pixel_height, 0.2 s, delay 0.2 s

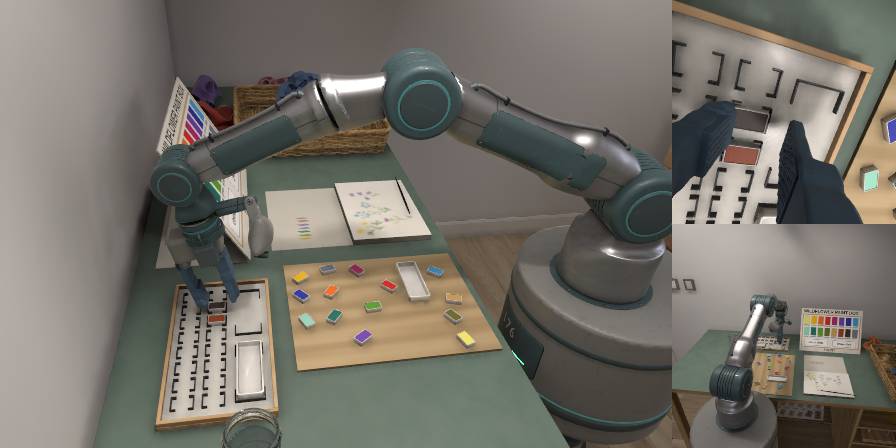R -170 622 709, 23 97 3, 96 -23 15, 38. Base. Camera 671, 2 55 84, 100 -4 0

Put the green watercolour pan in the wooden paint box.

R281288058500496500489 B500500500
